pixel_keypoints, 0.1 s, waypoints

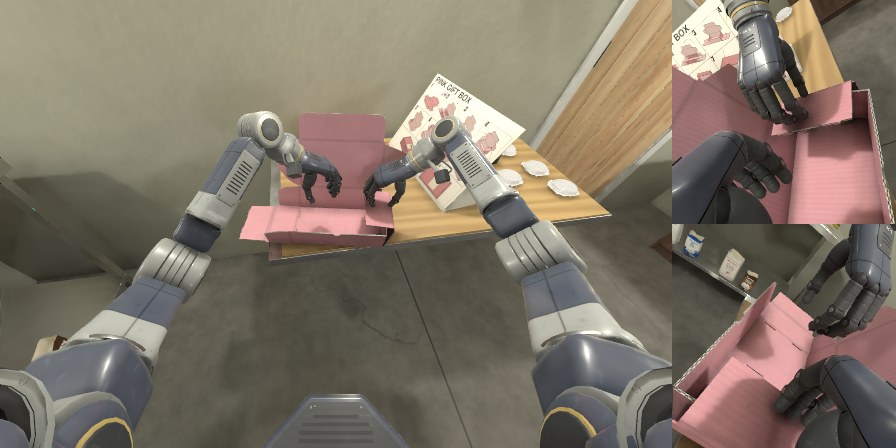R 130 -61 706, -7 65 76, -100 -8 -2, 35, tips 15 22 124, 21 71 125, 4 72 125, -12 72 121, -28 74 109. L -35 -76 668, 2 66 75, -90 35 -28, 45, tips 14 -17 124, 21 -77 125, 4 -77 126, -12 -78 122, -28 -80 109. Base. Head 0 49. Camera 1365, 0 -66 -75

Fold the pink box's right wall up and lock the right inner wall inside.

R555412493556467494534464494t500499501i500501500m500501500r500500500l501500500 L482397504475459504494450503t500500500i500500500m500500500r500500500l500500500 B500500500 E503500
